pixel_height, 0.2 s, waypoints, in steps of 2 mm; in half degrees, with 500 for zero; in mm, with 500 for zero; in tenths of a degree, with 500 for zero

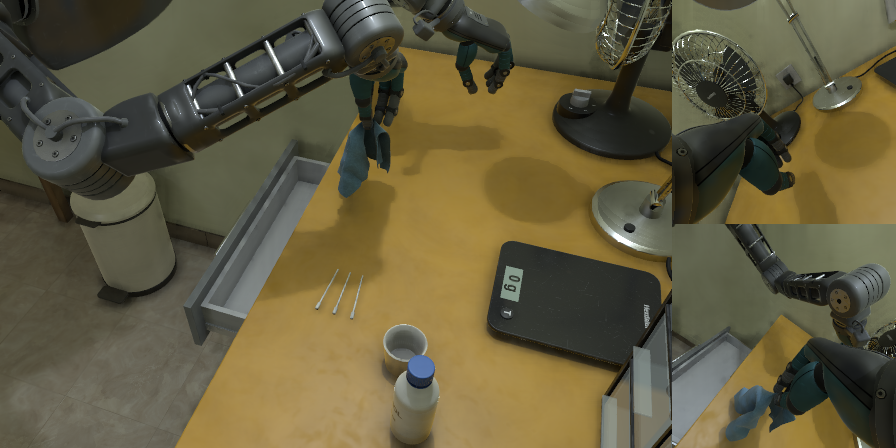R 48 501 718, 0 100 0, 33 0 94, 0, tips 14 37 124, 22 49 125, 4 49 125, -12 47 122. L 241 534 852, 14 99 7, -99 14 -3, 15, tips 15 -32 124, 21 -62 125, 4 -62 125, -12 -62 122. Base. Camera 1561, 0 71 70, 100 0 0

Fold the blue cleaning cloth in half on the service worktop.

R378130520500500500500t502511496i499493497m500497499r500500500 L482084514500500500501t500500500i500500500m500500500r500500500
